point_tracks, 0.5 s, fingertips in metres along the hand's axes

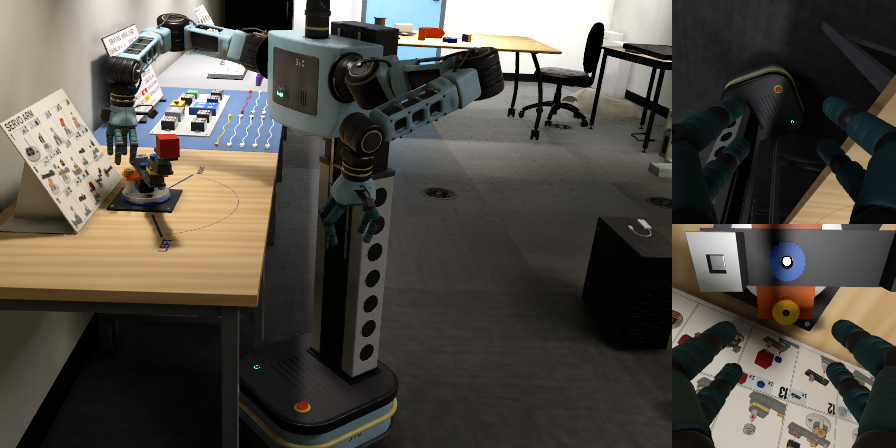R -566 -182 1818, -13 93 34, 49 35 -80, 67, tips 18 -42 131, 19 42 131, -19 42 131, -19 -42 131. L 24 19 1408, -11 85 52, -95 7 -31, 54, tips 19 35 131, 19 -35 131, -19 -35 131, -19 35 131. Base. Camera 674, 6 -93 -37
0: (121.4, 108.8, 1.778)
1: (116.3, 149.4, 1.853)
2: (124.3, 158.5, 1.783)
3 thumb: (0.018, -0.042, 0.131)
4 index: (0.019, 0.042, 0.131)
5 middle: (-0.019, 0.042, 0.131)
6 ring: (-0.019, -0.042, 0.131)
10: (354.2, 180.4, 1.346)
11: (329.6, 233.4, 1.396)
12: (363.9, 230.9, 1.419)
13 thumb: (0.019, 0.035, 0.131)
14 index: (0.019, -0.035, 0.131)
15 middle: (-0.019, -0.035, 0.131)
16 ring: (-0.019, 0.035, 0.131)
base: (0.000, 0.000, 0.000)

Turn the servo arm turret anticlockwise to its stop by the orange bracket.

0: (121.1, 111.1, 1.779)
1: (116.1, 151.4, 1.855)
2: (123.1, 160.7, 1.784)
10: (354.4, 180.5, 1.346)
11: (329.7, 233.5, 1.396)
12: (364.1, 231.0, 1.419)
14 index: (0.019, -0.035, 0.132)
15 middle: (-0.019, -0.035, 0.132)
